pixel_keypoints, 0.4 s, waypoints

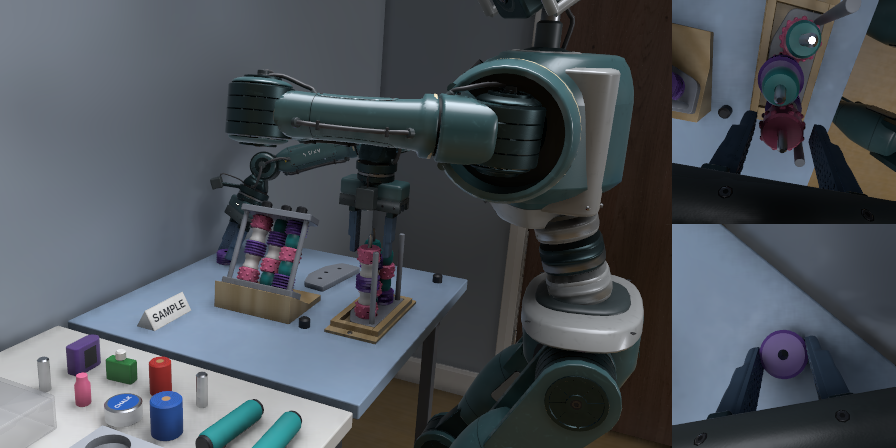R -242 61 1505, -42 91 5, -45 -26 86, 40. L 61 40 1181, -5 96 28, 90 17 -41, 51. Base. Camera 510, 4 -96 -28

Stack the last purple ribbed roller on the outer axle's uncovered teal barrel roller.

R427446486410525489401516480 L532418490545524491510514489 B500500500
